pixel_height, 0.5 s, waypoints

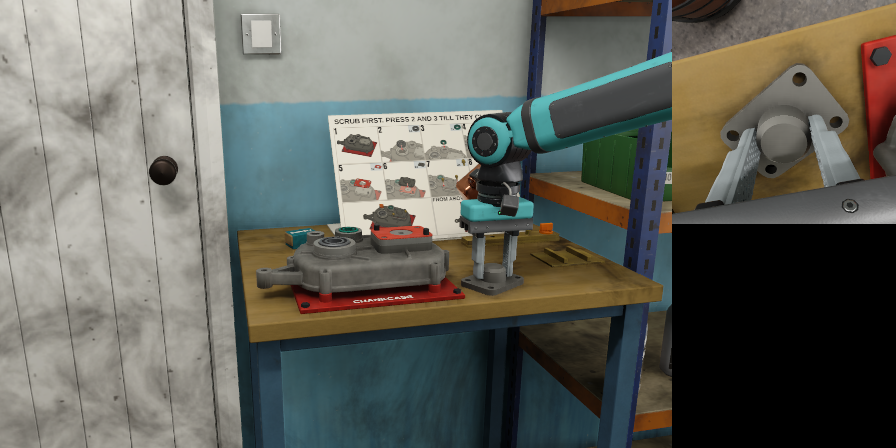R 264 334 948, -1 100 0, -98 0 -19, 42. Camera 360, 0 25 97, 100 2 0

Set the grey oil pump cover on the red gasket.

R487223108500516500490
